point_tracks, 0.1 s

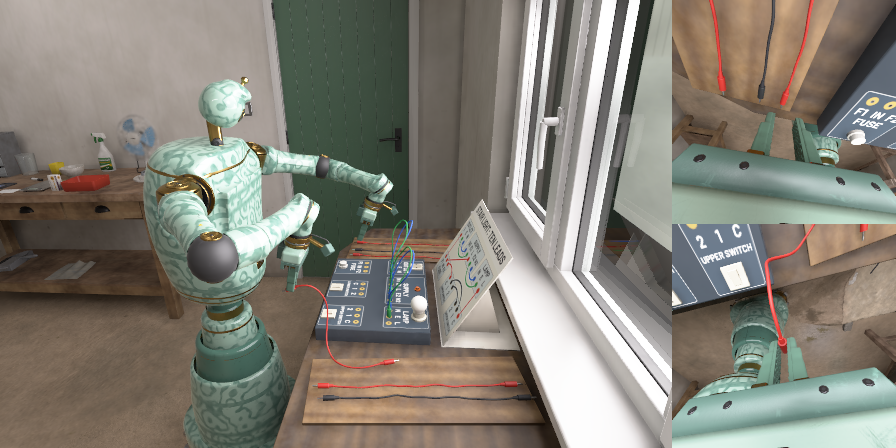R -117 160 1072, -15 91 39, -15 37 -92, 11. L 95 44 1546, -30 87 40, -16 37 -92, 26. Base. Camera 717, -7 -93 -37
0: (295.9, 243.3, 1.025)
1: (292.1, 280.9, 1.086)
2: (289.1, 286.8, 1.058)
10: (370.7, 206.8, 1.498)
11: (359.3, 237.1, 1.525)
12: (360.6, 232.4, 1.567)
base: (0.000, 0.000, 0.000)

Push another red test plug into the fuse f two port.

0: (308.4, 233.6, 1.068)
1: (310.9, 272.1, 1.122)
2: (309.4, 275.7, 1.104)
10: (369.5, 209.3, 1.507)
11: (357.2, 239.0, 1.534)
12: (358.5, 234.1, 1.576)
